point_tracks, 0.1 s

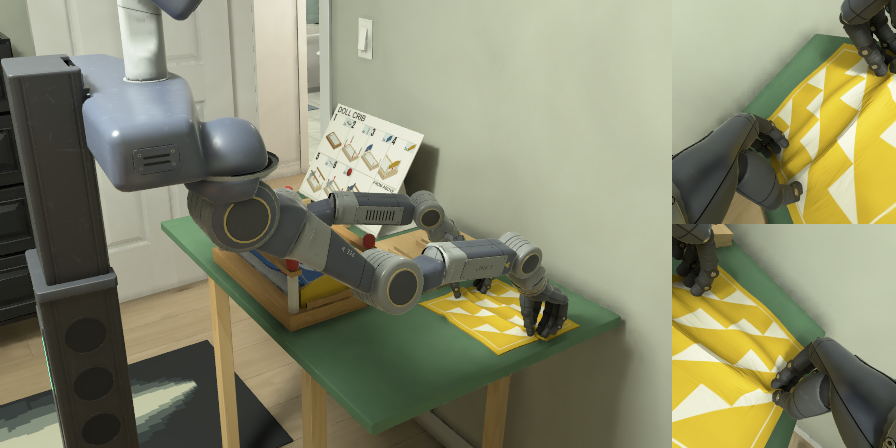R 406 213 1439, 0 92 39, 76 -25 60, 0, tips 14 36 124, 23 49 125, 5 50 126, -13 47 122, -28 49 109. L 303 150 1581, 1 92 40, -94 15 -32, 48, tips 15 -15 124, 21 -78 125, 4 -78 125, -12 -79 122, -27 -81 109. Base. Camera 783, 0 -92 -40
0: (539.6, 274.7, 1.392)
1: (529.8, 328.5, 1.433)
2: (535.5, 325.1, 1.445)
3: (0.014, 0.036, 0.124)
4: (0.023, 0.049, 0.125)
5: (0.005, 0.050, 0.126)
6: (-0.013, 0.047, 0.122)
7: (-0.028, 0.049, 0.109)
10: (472.6, 241.1, 1.533)
11: (455.9, 292.0, 1.570)
12: (482.3, 286.6, 1.592)
13: (0.015, -0.015, 0.124)
14: (0.021, -0.078, 0.125)
15: (0.004, -0.078, 0.125)
16: (-0.012, -0.079, 0.122)
17: (-0.027, -0.081, 0.109)
base: (0.000, 0.000, 0.000)

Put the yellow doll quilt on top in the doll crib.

0: (539.5, 275.1, 1.392)
1: (529.7, 328.8, 1.433)
2: (535.4, 325.5, 1.445)
3: (0.018, 0.060, 0.115)
4: (0.019, 0.034, 0.119)
5: (0.005, 0.041, 0.122)
10: (472.8, 241.6, 1.533)
11: (456.0, 292.6, 1.570)
12: (482.5, 287.1, 1.592)
16: (-0.012, -0.078, 0.122)
